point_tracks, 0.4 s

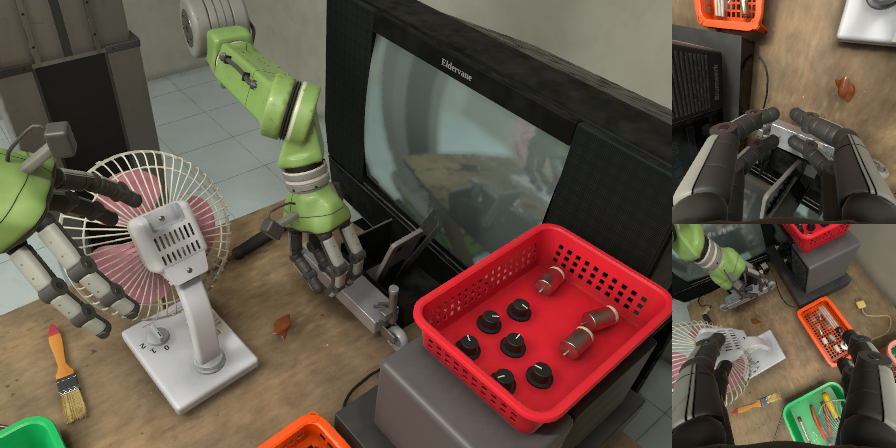R -218 32 578, 56 50 66, 22 69 -70, 126, tips 18 -74 147, 18 74 147, -18 74 147, -18 -74 147. L -5 81 836, 21 89 40, -71 -14 69, 10, tips 18 13 146, 18 -13 146, -18 -13 146, -18 13 146. Camera 1477, 2 -77 -64
0: (0.8, 190.7, 0.498)
1: (117.6, 206.6, 0.629)
2: (110.4, 314.3, 0.527)
3: (0.018, -0.074, 0.147)
4: (0.018, 0.074, 0.147)
5: (-0.018, 0.074, 0.147)
6: (-0.018, -0.074, 0.147)
10: (312.8, 204.1, 0.788)
11: (324.2, 277.7, 0.847)
12: (339.2, 282.2, 0.826)
13: (0.018, 0.013, 0.146)
14: (0.018, -0.013, 0.146)
15: (-0.018, -0.013, 0.146)
16: (-0.018, 0.013, 0.146)

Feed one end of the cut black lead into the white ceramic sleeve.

0: (0.7, 191.1, 0.498)
1: (117.5, 206.9, 0.629)
2: (110.5, 314.6, 0.527)
10: (325.6, 238.9, 0.737)
11: (341.2, 313.9, 0.796)
12: (357.9, 319.4, 0.773)
13: (0.018, 0.014, 0.147)
14: (0.018, -0.014, 0.146)
15: (-0.018, -0.014, 0.146)
16: (-0.018, 0.014, 0.146)
